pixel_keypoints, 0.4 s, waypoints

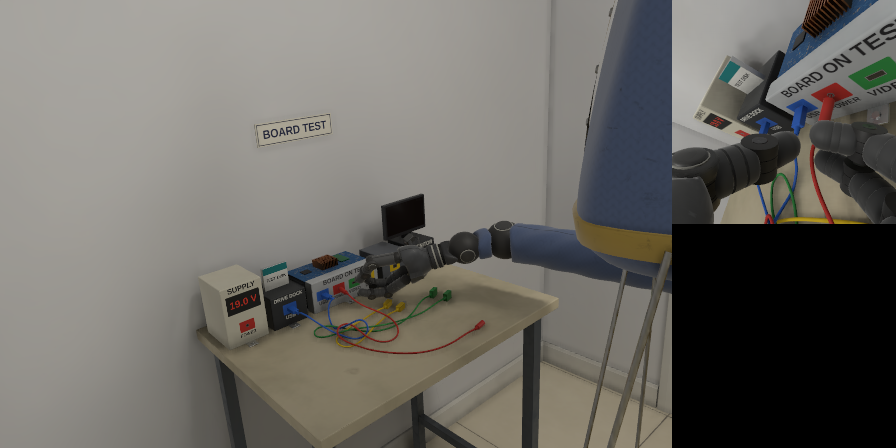R 61 136 1246, -93 30 20, 35 64 69, 8, tips 0 1 170, 15 27 160, -15 36 178. Base. Camera 585, -10 -95 -29

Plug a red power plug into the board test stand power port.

R563560509t500500500i500500500m500500500
